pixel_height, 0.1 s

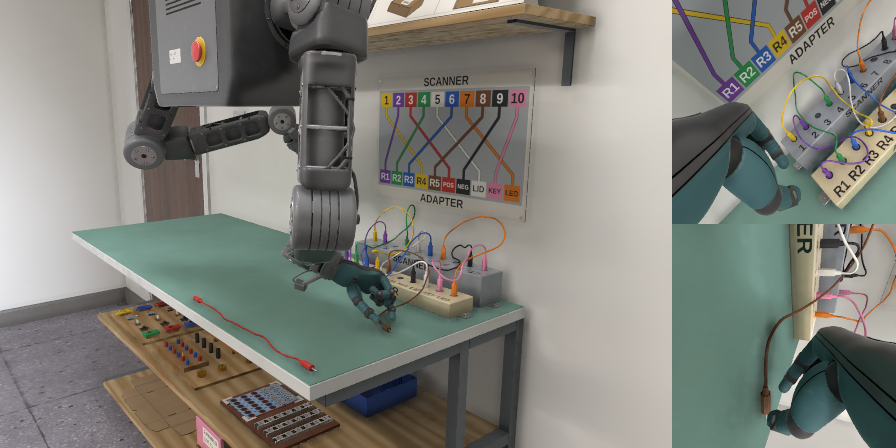R 98 418 1094, 44 57 -69, 84 1 54, 13, tips 15 27 124, 15 66 126, 6 44 73, -10 40 66. L -35 219 1489, 0 100 -1, -92 0 -40, 12, tips 15 -28 124, 15 -66 125, 6 -43 74, -10 -40 66. Base. Camera 444, 0 20 98, 100 0 0

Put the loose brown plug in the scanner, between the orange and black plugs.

R382303053500500500499t500500500i500501500m500499500r500500499 L322191225500500500501t500500500i500500500m500500500r500500500 B500500500
